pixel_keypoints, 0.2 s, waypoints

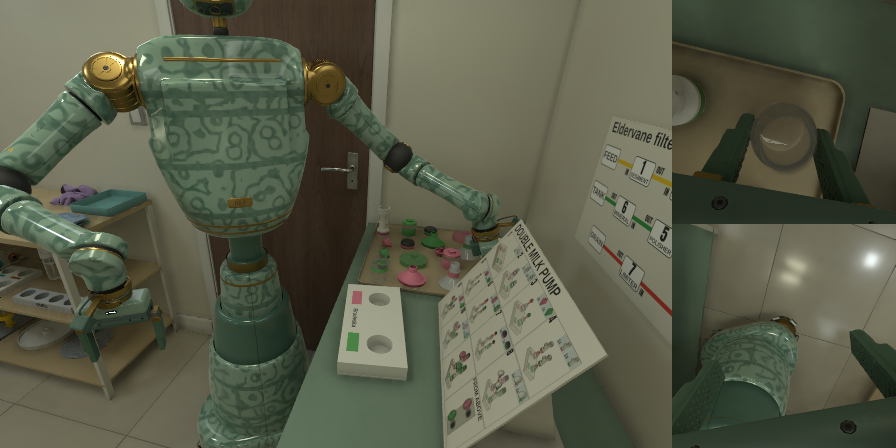R -413 248 680, 0 91 40, -96 11 -25, 110. L 440 142 941, 33 89 31, -24 40 -89, 51. Base. Camera 1366, 0 -91 -40

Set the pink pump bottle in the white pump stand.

R278609500 L649507493658573497656557488 B500500500
